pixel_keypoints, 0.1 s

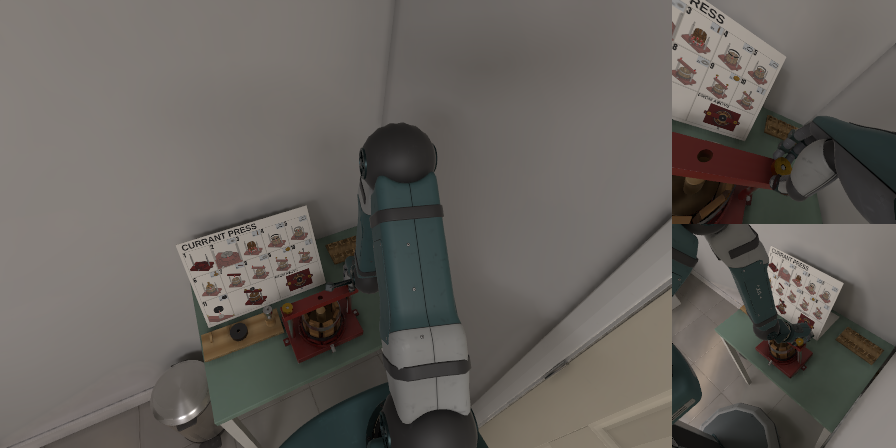R 40 175 954, -9 68 73, 0 -73 68, 20, tips 11 30 124, 25 63 125, 5 67 125. Base. Camera 1014, 0 -69 -72

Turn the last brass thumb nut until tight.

R526556498512592506513583494t508529488i497489496m501485494 B500500500
